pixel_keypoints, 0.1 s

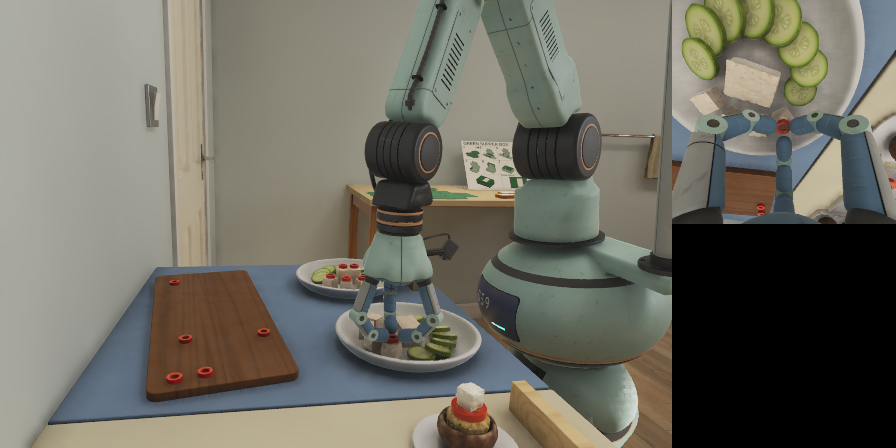R 76 155 630, -3 98 20, -1 20 -98, 17, tips 0 -17 132, 14 8 132, -14 8 132. Base. Camera 309, 3 -98 -20

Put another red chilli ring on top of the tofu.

R560541500553659504556679496t500498500i502501500m497501500
